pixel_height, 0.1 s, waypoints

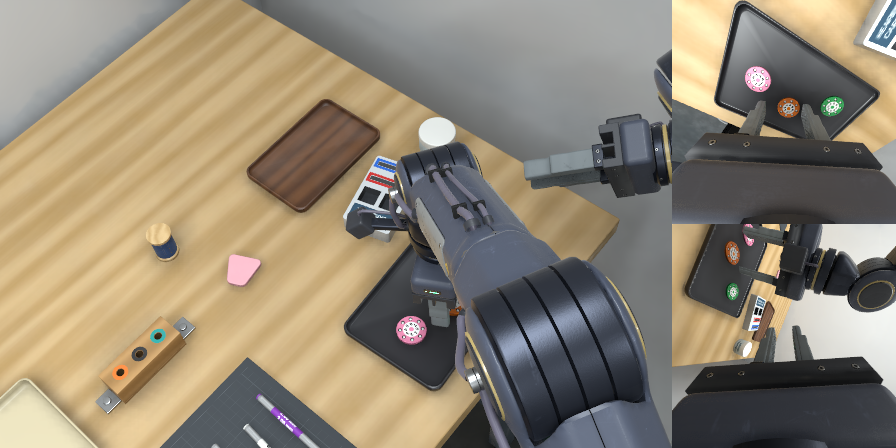R 151 761 548, -94 32 11, -33 -90 -27, 24. L 45 886 470, 4 100 -2, 25 0 97, 52. Camera 922, -8 84 54, 100 9 0

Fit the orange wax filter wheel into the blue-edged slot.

R537173161500500499500 L451290035500499500500
